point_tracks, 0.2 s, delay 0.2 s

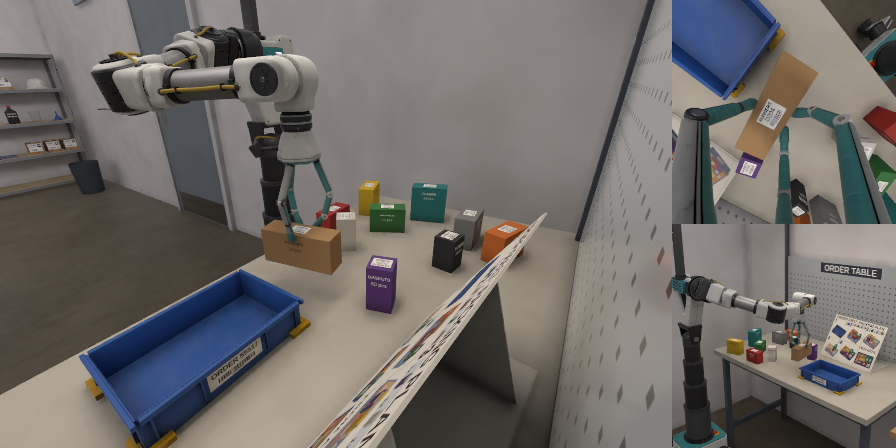R -67 7 678, 4 91 41, 43 -38 82, 45, tips 0 -51 200, 16 9 200, -15 9 200. Base. Camera 432, -4 -91 -41
0: (299.6, 171.7, 0.629)
1: (296.1, 232.1, 0.651)
2: (311.6, 220.4, 0.705)
3: (0.000, -0.051, 0.200)
4: (0.016, 0.009, 0.200)
5: (-0.015, 0.009, 0.200)
base: (0.000, 0.000, 0.000)

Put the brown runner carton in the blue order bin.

0: (285.9, 172.3, 0.594)
1: (287.9, 235.1, 0.619)
2: (295.4, 224.6, 0.665)
3: (0.000, -0.030, 0.198)
4: (0.007, -0.006, 0.195)
5: (-0.005, -0.006, 0.195)
